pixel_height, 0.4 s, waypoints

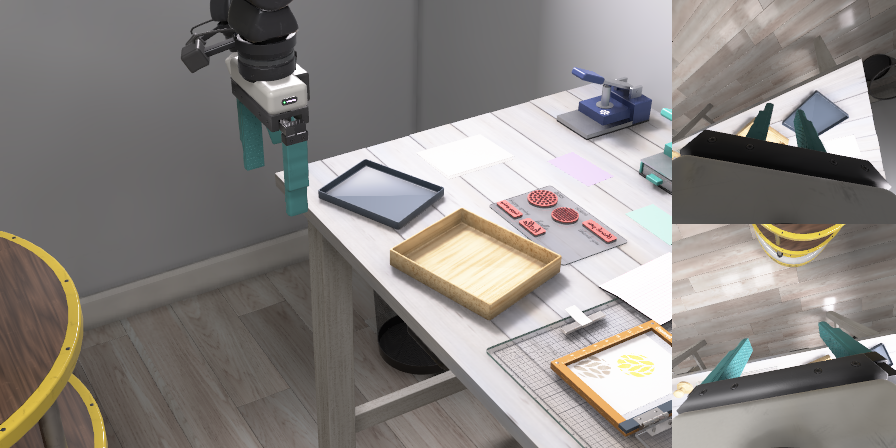R -90 643 1076, 0 100 0, -47 0 88, 110. L -104 781 1464, 31 94 -16, 28 7 96, 36. Camera 949, -1 55 84, 100 3 0

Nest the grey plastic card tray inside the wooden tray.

R273179306 L344174066498543478500
